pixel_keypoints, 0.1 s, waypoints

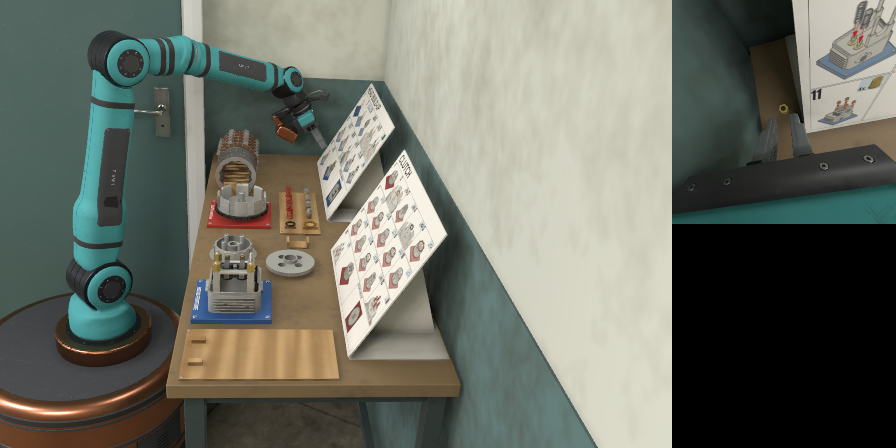R -43 -255 2176, 48 77 42, 9 44 -90, 18. Camera 776, 7 -90 -44

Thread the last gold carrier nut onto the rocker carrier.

R469334502486379500487383504
